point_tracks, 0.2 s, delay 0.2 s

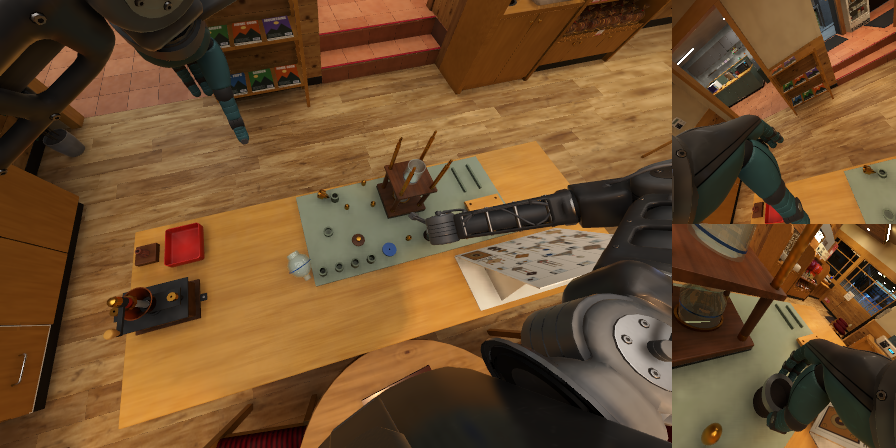R 348 23 784, 6 44 89, 71 -64 28, 52, tips 15 13 124, 24 80 126, 6 80 125, -10 40 64. L -158 -167 323, 0 39 92, 52 79 -33, 96, tips 15 12 123, 21 -106 124, 4 -106 125, -13 -107 122. Head -31 67. Camera 796, 0 -39 -92
0: (447.9, 213.0, 0.677)
1: (428.2, 236.3, 0.775)
2: (440.3, 222.9, 0.794)
3: (0.015, 0.013, 0.124)
4: (0.024, 0.080, 0.126)
5: (0.006, 0.080, 0.125)
6: (-0.010, 0.040, 0.064)
10: (168.4, -2.4, 0.213)
11: (240.5, 133.4, 0.304)
12: (212.0, 83.7, 0.343)
13: (0.015, 0.012, 0.123)
14: (0.021, -0.106, 0.124)
15: (0.004, -0.106, 0.125)
16: (-0.013, -0.107, 0.122)
head: (-0.541, 1.171)

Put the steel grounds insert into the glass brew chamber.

0: (449.9, 210.9, 0.665)
1: (431.1, 233.4, 0.765)
2: (440.7, 222.7, 0.780)
3: (0.016, 0.028, 0.122)
4: (0.024, 0.071, 0.125)
5: (0.006, 0.071, 0.123)
6: (-0.010, 0.040, 0.060)
10: (168.7, -2.5, 0.213)
11: (240.6, 133.3, 0.304)
12: (212.2, 83.6, 0.343)
